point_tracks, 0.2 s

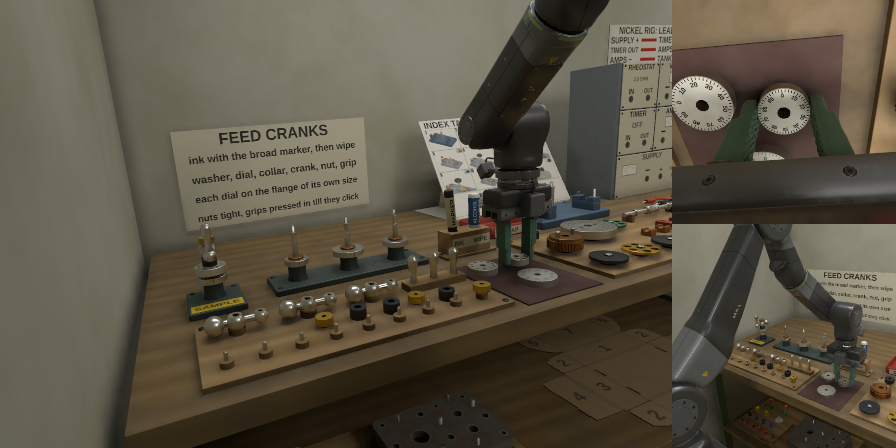R 318 54 738, 8 97 22, 93 -16 34, 41. Camera 1129, -8 -97 -22
0: (516.2, 186.5, 0.712)
1: (501.5, 256.9, 0.728)
2: (528.3, 250.7, 0.749)

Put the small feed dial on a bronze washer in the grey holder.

0: (501.4, 167.6, 0.704)
1: (489.1, 238.8, 0.722)
2: (512.3, 233.8, 0.739)
